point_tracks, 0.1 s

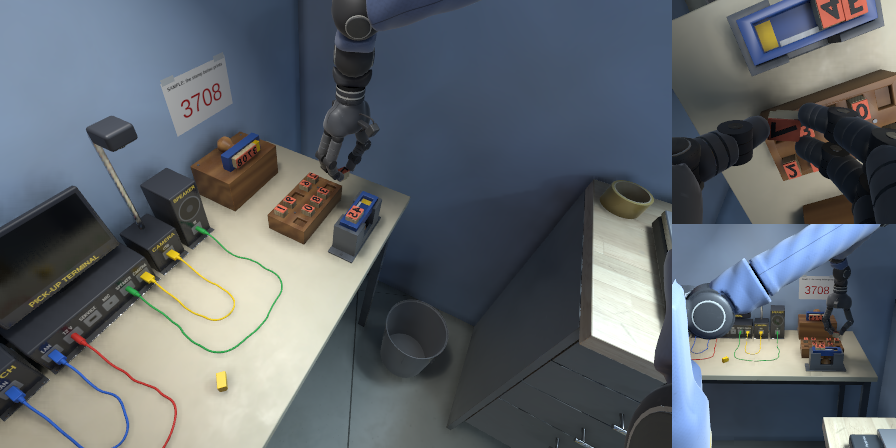R 18 -139 822, -6 67 74, -79 42 -44, 22, tips 0 -23 176, 15 21 178, -15 21 178. Base. Camera 665, 6 -67 -74
0: (346.4, 122.5, 0.733)
1: (348.9, 163.4, 0.831)
2: (335.5, 169.2, 0.813)
3: (0.000, -0.023, 0.176)
4: (0.015, 0.021, 0.178)
5: (-0.015, 0.021, 0.178)
base: (0.000, 0.000, 0.000)

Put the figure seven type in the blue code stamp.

0: (351.1, 126.1, 0.722)
1: (348.9, 167.2, 0.819)
2: (343.8, 173.1, 0.802)
3: (0.000, -0.016, 0.173)
4: (0.015, 0.015, 0.176)
5: (-0.015, 0.015, 0.176)
